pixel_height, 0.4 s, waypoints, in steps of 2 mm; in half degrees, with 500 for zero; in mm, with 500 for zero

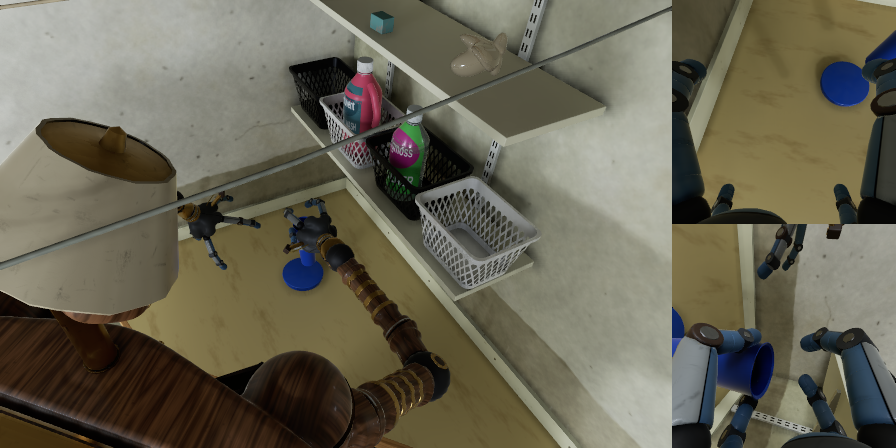R -89 1073 1152, -44 25 86, 50 -73 47, 80, tips 0 -55 179, 43 0 176, 0 44 176, -56 3 178. L -355 1208 1209, 46 81 36, 89 -43 -17, 195, tips 0 129 166, 129 0 166, 0 -129 166, -129 0 166. Camera 1395, 2 69 72, 100 -2 0

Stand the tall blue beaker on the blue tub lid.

R298223132497503505485t500509498i499500500m500500500r513491497 L227232093t500500500i500500500m500500500r500500500
